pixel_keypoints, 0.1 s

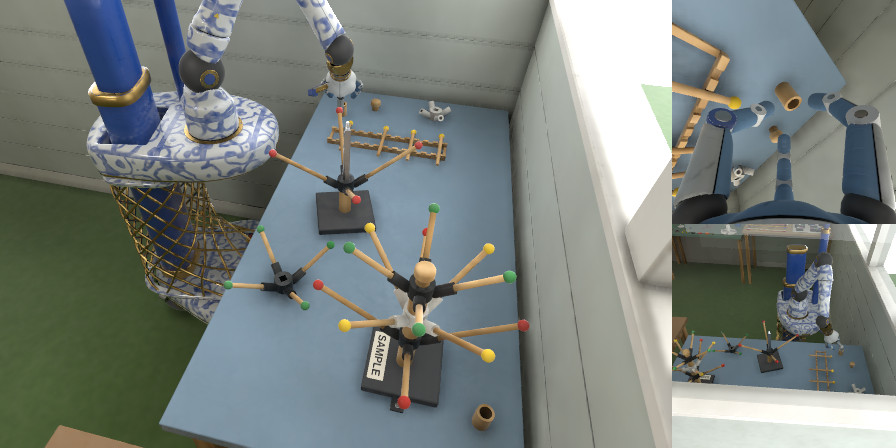R 18 -380 1424, 4 25 97, 6 -97 25, 50, tips 0 -21 146, 34 19 146, -34 20 146. Base. Camera 819, 1 -70 -71

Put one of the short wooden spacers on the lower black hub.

R504287513504336511505302513t500500500i500500500m499501500 B500500500
